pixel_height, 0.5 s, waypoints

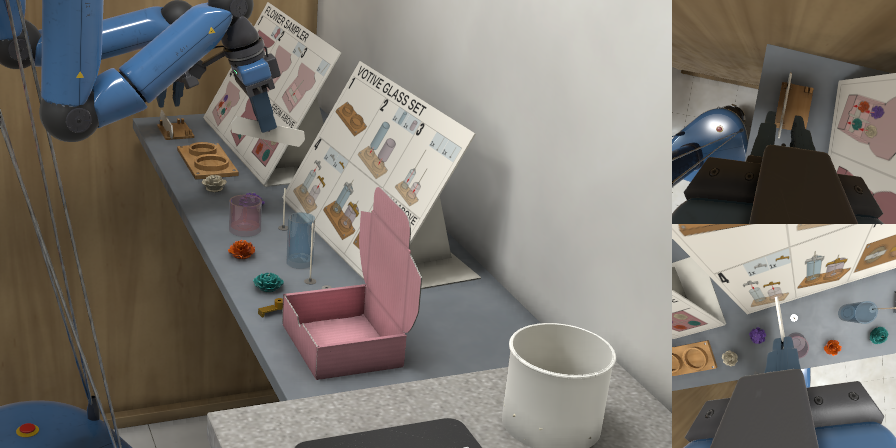R -91 652 1873, 28 95 9, 31 -1 -95, 2. L -324 760 2308, -16 89 42, 94 0 35, 24. Base. Camera 848, 2 41 91, 100 -5 0

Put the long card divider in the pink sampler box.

R285153192492573490499 L167098089 B500500500
